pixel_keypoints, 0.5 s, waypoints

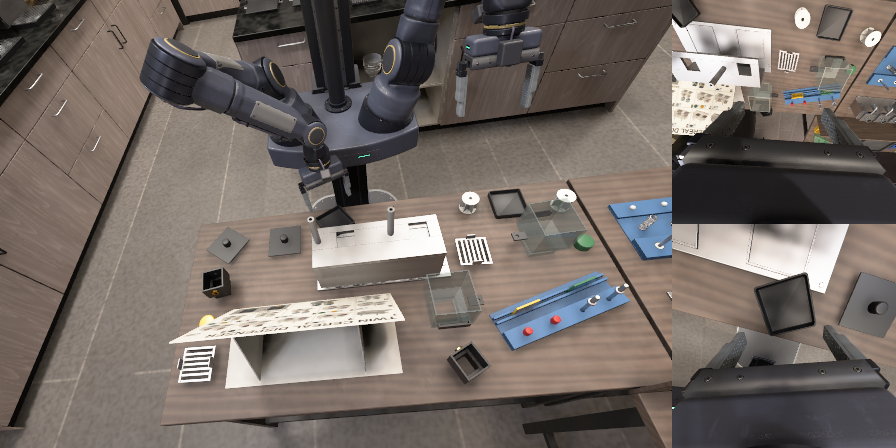R -20 -73 959, 20 69 69, -91 40 -13, 110. L 298 -226 627, 14 80 58, 99 -12 -7, 110. Base. Camera 832, -13 -55 -83

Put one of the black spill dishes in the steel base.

R475414500505446507469479494 L665215500690314500620329500 B500500500
